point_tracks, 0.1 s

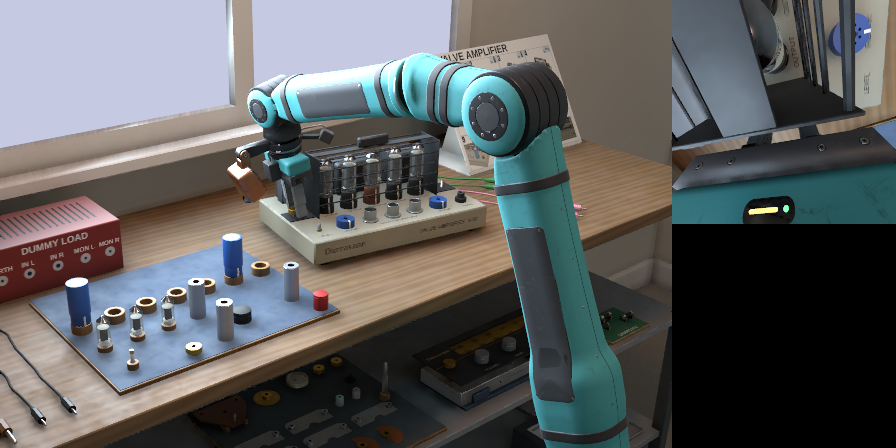R -77 -32 1811, 16 87 47, 47 35 -81, 29. Camera 762, 1 -92 -40
0: (284.7, 151.4, 1.754)
1: (290.4, 202.4, 1.831)
2: (301.3, 210.8, 1.791)

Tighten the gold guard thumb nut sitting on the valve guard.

0: (276.9, 152.1, 1.751)
1: (283.1, 202.9, 1.828)
2: (294.0, 211.2, 1.789)
